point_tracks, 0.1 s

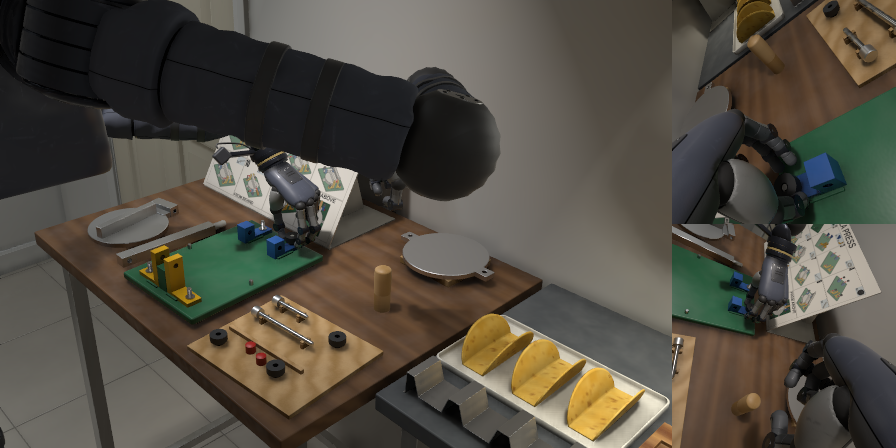R 72 -32 1107, -1 89 46, -31 -44 84, 14, tips 18 26 107, 18 67 108, 6 44 74, -10 40 66, -21 39 59. L -81 25 1380, -1 89 46, -80 -28 53, 28, tips 18 -24 125, 24 -66 125, 6 -67 125, -10 -41 66, -22 -39 60. Base. Camera 699, 0 -89 -46
0: (386.4, 125.8, 1.052)
1: (387.4, 206.5, 1.093)
2: (379.2, 197.2, 1.122)
3: (0.018, 0.026, 0.107)
4: (0.018, 0.067, 0.108)
5: (0.006, 0.044, 0.074)
6: (-0.010, 0.040, 0.066)
7: (-0.021, 0.039, 0.059)
10: (290.5, 177.1, 1.325)
11: (282.1, 232.5, 1.393)
12: (301.7, 239.9, 1.367)
13: (0.018, -0.024, 0.125)
14: (0.024, -0.066, 0.125)
15: (0.006, -0.067, 0.125)
16: (-0.010, -0.041, 0.066)
17: (-0.022, -0.039, 0.060)
base: (0.000, 0.000, 0.000)

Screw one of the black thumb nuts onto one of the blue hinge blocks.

0: (387.8, 126.3, 1.054)
1: (388.7, 207.1, 1.094)
2: (380.3, 197.6, 1.123)
3: (0.017, 0.026, 0.107)
5: (0.006, 0.044, 0.073)
6: (-0.010, 0.040, 0.065)
10: (295.5, 174.1, 1.338)
11: (286.7, 229.9, 1.403)
12: (306.7, 235.4, 1.383)
13: (0.015, -0.027, 0.125)
14: (0.024, -0.067, 0.125)
15: (0.006, -0.066, 0.125)
16: (-0.010, -0.040, 0.065)
17: (-0.021, -0.039, 0.060)
